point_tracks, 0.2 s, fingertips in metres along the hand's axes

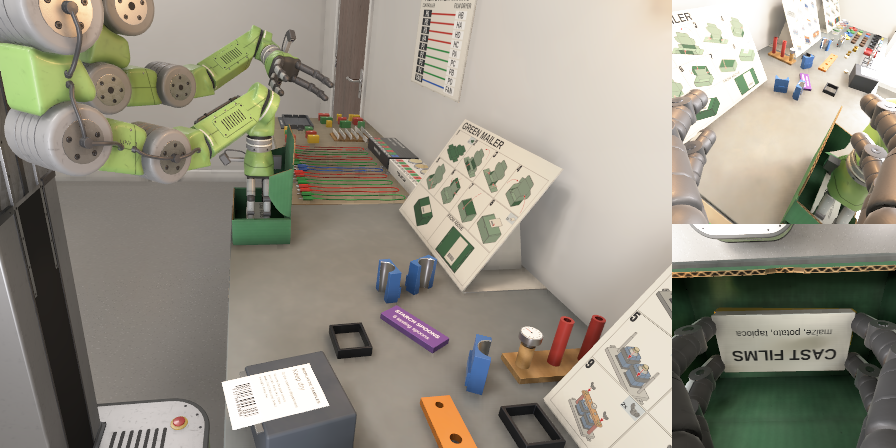R -191 -39 1150, -8 91 41, -17 -42 89, 104, tips 18 -60 147, 18 60 148, -18 60 148, -18 -60 148. L -76 -334 1149, 55 64 -54, -75 9 -66, 120, tips 18 68 147, 18 -68 147, -18 -68 147, -18 68 147. Base. Camera 1353, 7 -91 -41
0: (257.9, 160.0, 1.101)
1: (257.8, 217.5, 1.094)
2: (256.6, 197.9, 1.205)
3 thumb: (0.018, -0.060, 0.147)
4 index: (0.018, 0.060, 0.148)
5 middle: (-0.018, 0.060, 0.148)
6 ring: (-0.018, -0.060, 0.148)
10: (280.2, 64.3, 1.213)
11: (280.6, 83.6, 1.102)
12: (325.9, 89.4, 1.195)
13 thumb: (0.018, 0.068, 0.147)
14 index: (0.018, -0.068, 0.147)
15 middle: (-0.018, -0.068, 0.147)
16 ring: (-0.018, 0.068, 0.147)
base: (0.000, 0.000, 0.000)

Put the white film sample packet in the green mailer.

0: (256.9, 166.7, 1.106)
1: (257.2, 222.7, 1.107)
2: (256.2, 204.6, 1.205)
3 thumb: (0.018, -0.052, 0.149)
4 index: (0.018, 0.049, 0.149)
5 middle: (-0.018, 0.049, 0.150)
6 ring: (-0.018, -0.049, 0.150)
10: (279.6, 64.0, 1.212)
11: (279.8, 83.3, 1.101)
12: (325.3, 89.1, 1.194)
13 thumb: (0.018, 0.069, 0.147)
